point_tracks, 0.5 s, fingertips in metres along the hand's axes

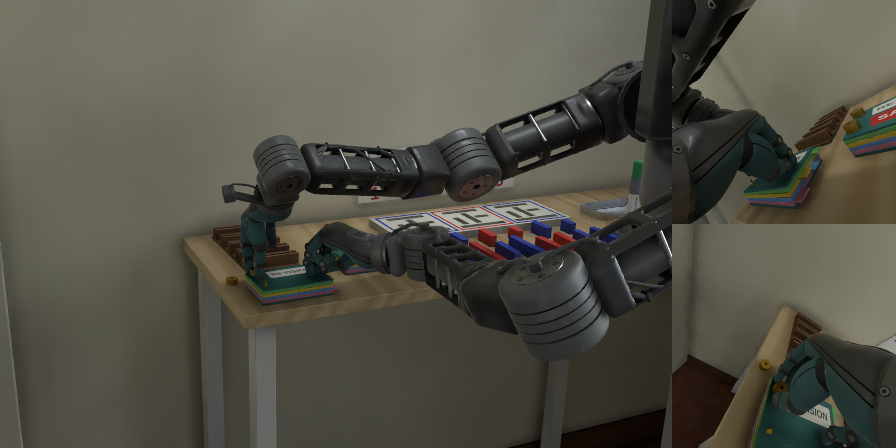R -132 72 1411, -2 95 30, -32 -29 90, 12, tips 15 34 124, 24 61 125, 7 60 125, -10 43 56. L -33 76 1422, -59 59 55, 62 77 -15, 0, tips 16 -48 122, 26 -51 126, 6 -50 125, -10 -41 62. Base. Camera 541, 2 -95 -30
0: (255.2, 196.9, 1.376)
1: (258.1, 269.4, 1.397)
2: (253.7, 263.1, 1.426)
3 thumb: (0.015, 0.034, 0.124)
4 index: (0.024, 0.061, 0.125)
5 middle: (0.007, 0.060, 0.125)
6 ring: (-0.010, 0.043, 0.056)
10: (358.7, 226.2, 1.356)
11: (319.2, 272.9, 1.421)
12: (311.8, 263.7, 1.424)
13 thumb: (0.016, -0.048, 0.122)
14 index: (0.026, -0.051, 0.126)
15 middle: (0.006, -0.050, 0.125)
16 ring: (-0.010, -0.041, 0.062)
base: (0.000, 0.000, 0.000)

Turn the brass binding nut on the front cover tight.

0: (255.8, 196.4, 1.375)
1: (262.9, 270.2, 1.392)
2: (249.9, 261.5, 1.430)
3 thumb: (0.015, 0.026, 0.124)
4 index: (0.024, 0.069, 0.125)
5 middle: (0.007, 0.068, 0.125)
6 ring: (-0.010, 0.040, 0.062)
10: (359.0, 229.5, 1.357)
11: (319.9, 276.5, 1.421)
12: (312.5, 267.4, 1.424)
13 thumb: (0.015, -0.048, 0.122)
14 index: (0.023, -0.044, 0.123)
15 middle: (0.006, -0.045, 0.123)
